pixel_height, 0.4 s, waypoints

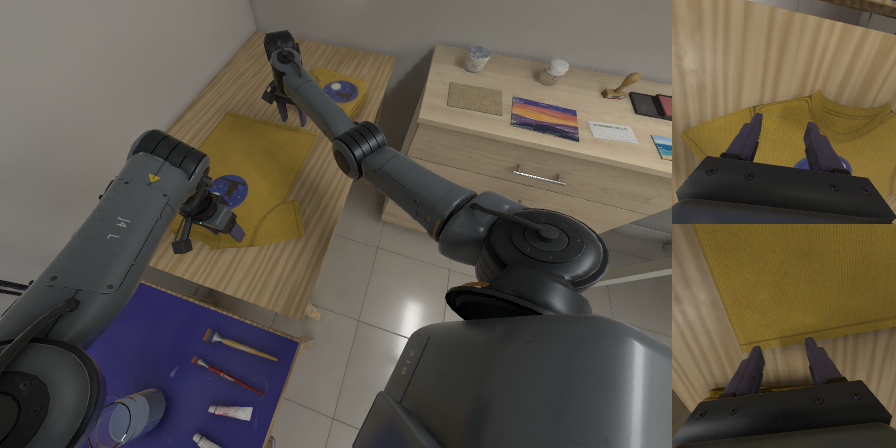R -142 535 644, 0 100 0, -95 0 32, 58. L -279 534 228, 0 100 0, -95 0 32, 59. Base. Head -56 65. Camera 586, 0 90 43, 100 0 0

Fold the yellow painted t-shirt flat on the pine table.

R294128016500499499500 L232237016501500501499 B500500500
